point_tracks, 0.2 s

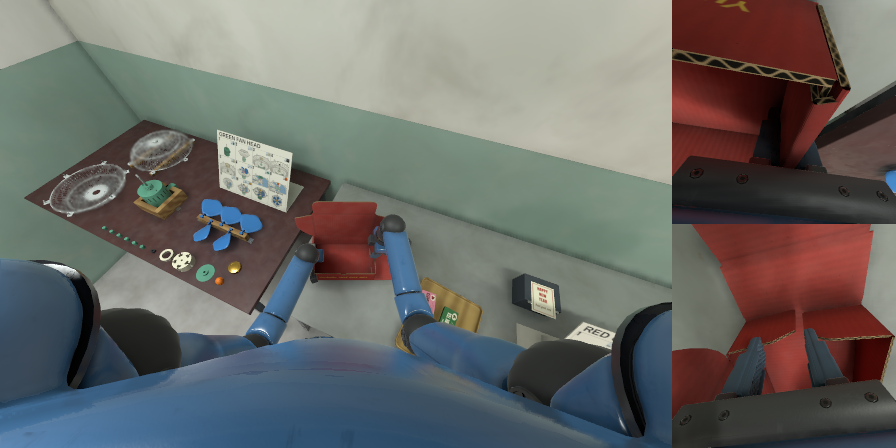R 156 105 918, -12 44 89, -2 89 -45, 45. L -95 138 963, 0 16 99, -100 -1 0, 13. Base. Camera 912, 0 -54 -84
0: (381.9, 237.3, 0.811)
1: (372.6, 241.2, 0.933)
2: (373.5, 256.2, 0.903)
10: (309.6, 254.5, 0.845)
11: (309.0, 255.0, 0.963)
12: (316.6, 255.1, 0.963)
base: (0.000, 0.000, 0.000)

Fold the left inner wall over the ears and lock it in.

0: (381.5, 238.5, 0.821)
1: (372.4, 243.0, 0.942)
2: (373.2, 257.8, 0.911)
10: (310.0, 256.4, 0.859)
11: (309.9, 256.7, 0.978)
12: (316.7, 256.8, 0.978)
